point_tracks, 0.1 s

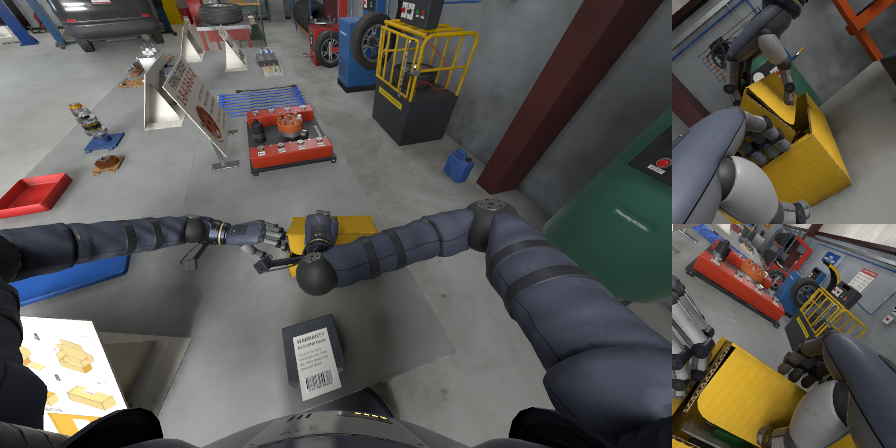R -52 33 596, -1 25 97, -3 -97 25, 56, tips 15 10 124, 21 82 126, 4 81 126, -12 82 122, -28 84 109. L -168 81 639, 59 51 63, -81 40 43, 54, tips 15 -12 125, 21 -81 125, 4 -82 125, -13 -82 122, -27 -84 109. Base. Head 0 49. Camera 1411, 0 -66 -75
0: (311.5, 224.3, 0.480)
1: (315.5, 249.8, 0.587)
2: (315.4, 221.7, 0.606)
3: (0.015, 0.010, 0.124)
4: (0.021, 0.082, 0.126)
5: (0.004, 0.081, 0.126)
6: (-0.012, 0.082, 0.122)
7: (-0.028, 0.084, 0.109)
10: (240.1, 230.9, 0.563)
11: (267.1, 255.9, 0.655)
12: (285.3, 246.8, 0.623)
13: (0.015, -0.012, 0.125)
14: (0.021, -0.081, 0.125)
15: (0.004, -0.082, 0.125)
16: (-0.013, -0.082, 0.122)
17: (-0.027, -0.084, 0.109)
base: (0.000, 0.000, 0.000)
head: (-0.001, 0.856)

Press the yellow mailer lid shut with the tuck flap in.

0: (311.7, 238.2, 0.483)
1: (315.8, 255.3, 0.597)
2: (315.4, 227.7, 0.607)
3: (0.015, 0.012, 0.125)
5: (0.004, 0.081, 0.125)
7: (-0.027, 0.084, 0.109)
10: (241.8, 231.8, 0.567)
11: (267.9, 256.8, 0.658)
12: (286.0, 248.1, 0.627)
14: (0.020, -0.081, 0.125)
15: (0.005, -0.080, 0.126)
head: (0.001, 0.856)
